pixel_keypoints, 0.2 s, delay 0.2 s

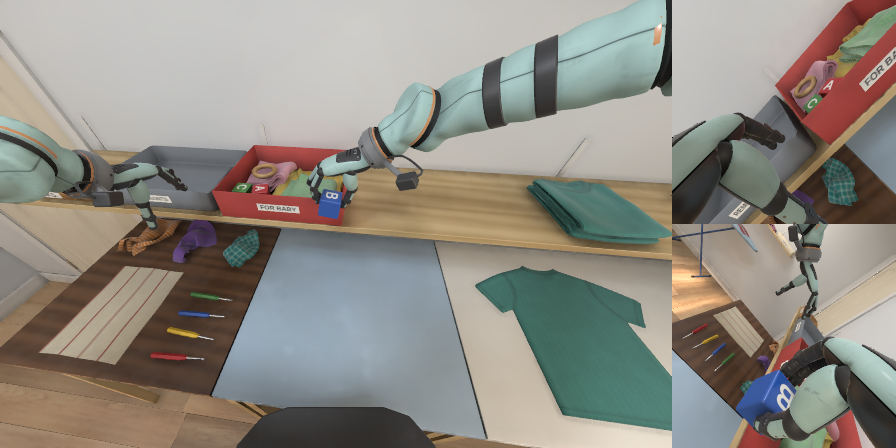R -13 -46 429, -19 64 74, -97 -23 -5, 35, tips 13 12 105, 18 59 105, 3 60 105. L -324 -39 432, 2 59 80, -11 80 -59, 81, tips 13 11 103, 18 -87 105, 4 -89 105. Base. Head 0 40. Camera 698, 0 -73 -68

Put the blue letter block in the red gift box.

R494337541493431533473424533t501520496i499487497m500492498 L287418532320522526348462523t500500500i500499499m500500501 B500500500 E500500
